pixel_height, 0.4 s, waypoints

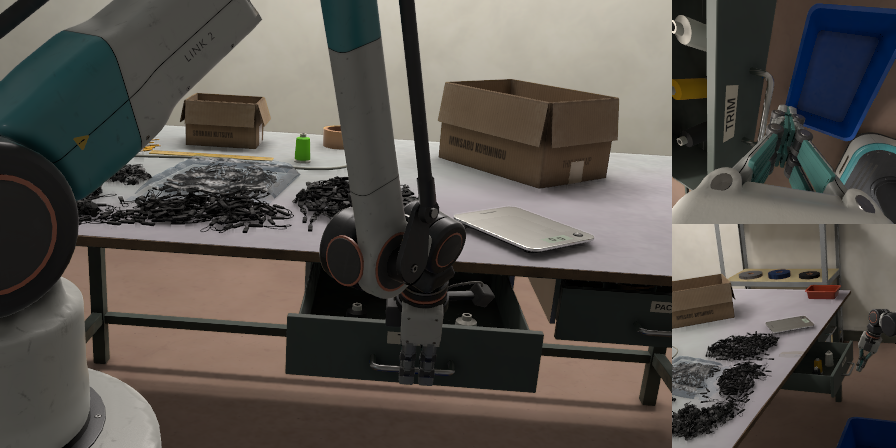R 142 535 994, 6 94 35, -7 35 -93, 0. Camera 584, 1 30 95, 100 -5 0

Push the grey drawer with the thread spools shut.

R414383029503498503500
